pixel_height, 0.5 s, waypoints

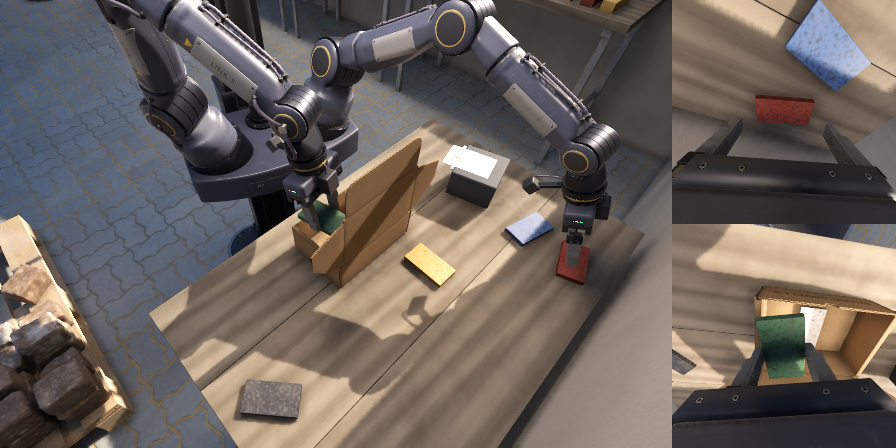R -31 570 472, 17 98 -12, 57 0 82, 54. L 490 632 449, 30 94 -16, 48 0 88, 110. Base. Camera 706, -1 79 62, 100 1 0

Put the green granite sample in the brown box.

R352201136500524500490 L575238075 B500500500
